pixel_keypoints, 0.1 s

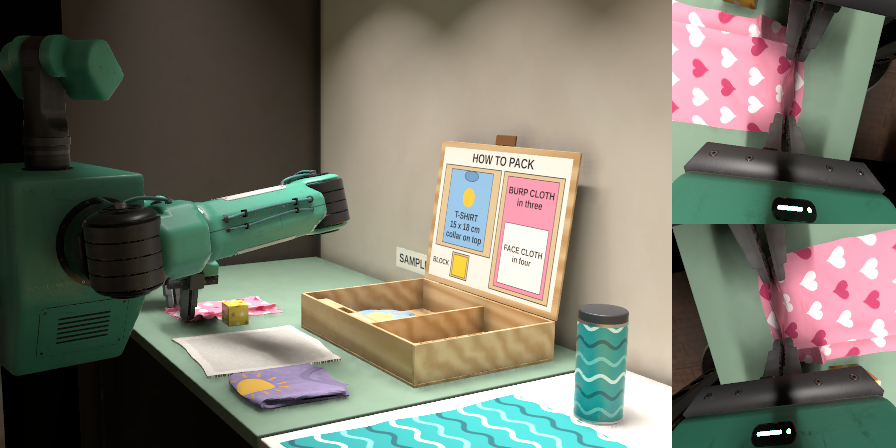R -320 192 1841, -12 93 36, 87 -7 49, 5. L -366 176 1928, 14 98 -12, -88 7 -47, 7. Base. Camera 493, 0 -99 -15

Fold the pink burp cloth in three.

R355543500350620502358618500 L332526500333605500348602501 B500500500
